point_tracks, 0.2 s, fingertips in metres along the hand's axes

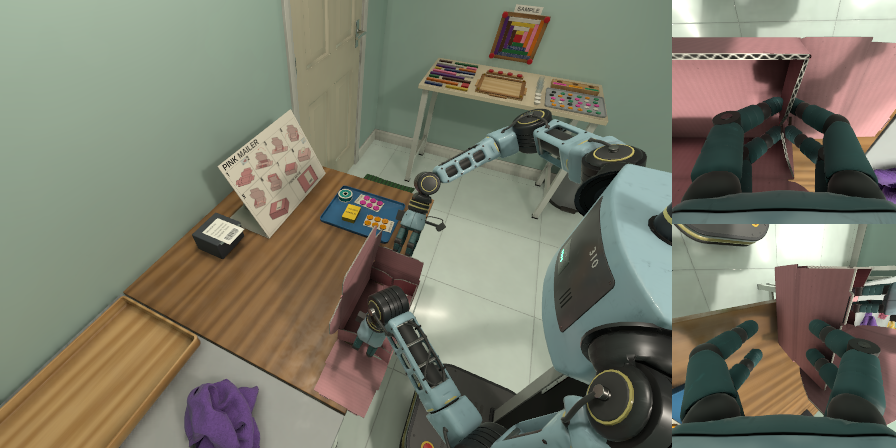R 202 89 985, -28 94 19, -36 8 -93, 52, tips 18 -34 131, 19 34 131, -19 34 131, -19 -34 131. L 80 310 858, -14 63 76, -46 64 -61, 0, tips 18 6 130, 19 -7 128, -19 -7 129, -19 7 129. Base. Camera 1636, 0 -69 -72
0: (414.6, 214.8, 0.962)
1: (403.7, 250.4, 1.019)
2: (399.7, 254.4, 0.952)
3 thumb: (0.018, -0.034, 0.131)
4 index: (0.019, 0.034, 0.131)
5 middle: (-0.019, 0.034, 0.131)
6 ring: (-0.019, -0.034, 0.131)
10: (375.9, 322.5, 0.766)
11: (363.7, 343.9, 0.852)
12: (366.8, 337.3, 0.864)
13 thumb: (0.018, 0.006, 0.130)
14 index: (0.019, -0.007, 0.128)
15 middle: (-0.019, -0.007, 0.129)
16 ring: (-0.019, 0.007, 0.129)
base: (0.000, 0.000, 0.000)

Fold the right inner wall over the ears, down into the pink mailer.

0: (412.6, 217.6, 0.937)
1: (402.8, 252.0, 1.003)
2: (397.8, 258.4, 0.938)
5 middle: (-0.019, 0.035, 0.131)
10: (375.7, 323.0, 0.768)
11: (363.6, 344.3, 0.853)
12: (366.6, 337.7, 0.866)
13 thumb: (0.019, -0.008, 0.123)
14 index: (0.019, 0.006, 0.122)
15 middle: (-0.019, 0.005, 0.124)
16 ring: (-0.019, -0.004, 0.123)
